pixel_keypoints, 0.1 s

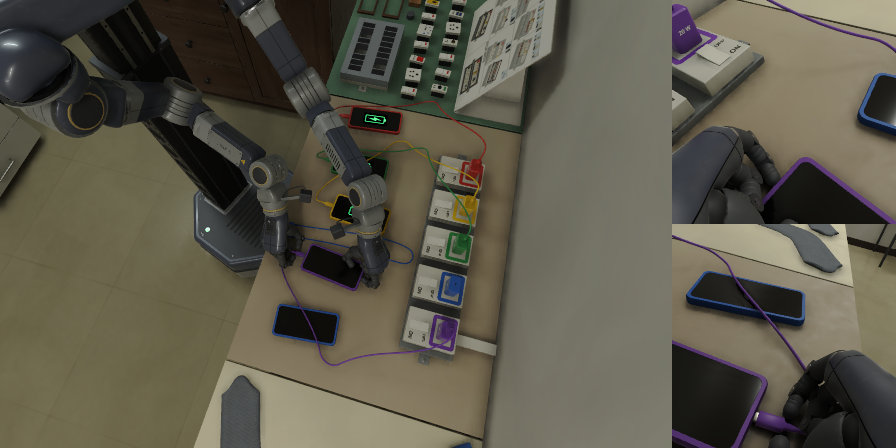R -101 77 966, 41 47 78, -39 86 -32, 7, tips 19 32 106, 18 63 107, 7 44 74, -10 40 66, -21 39 60. L 49 124 936, -39 48 79, -63 -76 16, 19, tips 19 -25 103, 17 -73 107, 7 -45 63, -10 -43 56, -22 -41 51. Base. Camera 920, -4 -36 -93

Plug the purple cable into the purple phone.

R436511502462538501458547504t498501500i500496500m500500500r500500500l500500500 L539543514512563512520579514t498501502i501506499m500500501r500501502l500500501 B500500500
